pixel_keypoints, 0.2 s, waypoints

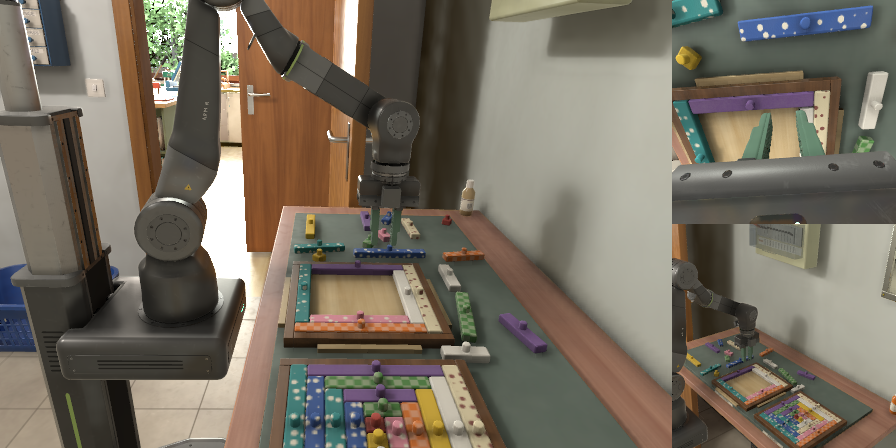R 94 28 845, -4 94 35, 100 2 6, 26. Base. Camera 427, 4 -93 -36

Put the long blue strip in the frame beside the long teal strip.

R555424557540508555562509555 B500500500
